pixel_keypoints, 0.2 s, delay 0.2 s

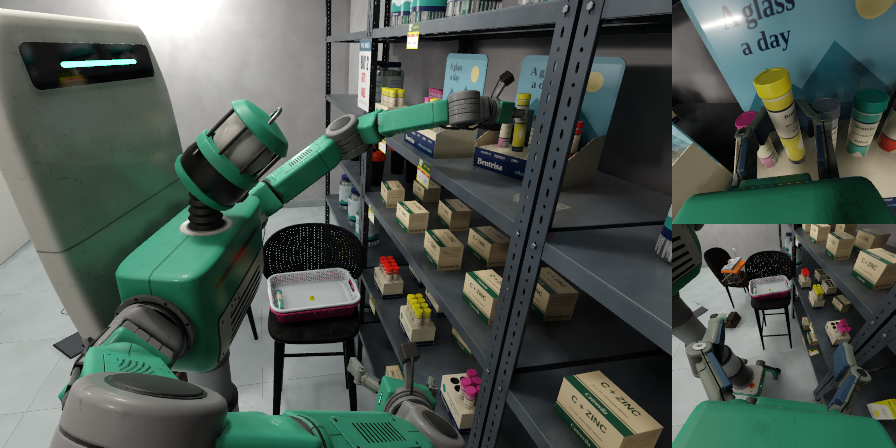R 94 256 690, -5 -5 100, 96 26 6, 116. L 490 -292 1051, 86 -9 50, 49 36 -79, 26. Base. Camera 1742, 1 -92 -40

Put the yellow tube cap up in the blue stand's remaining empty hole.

R569773499 L657327503689336515682334496 B500500500
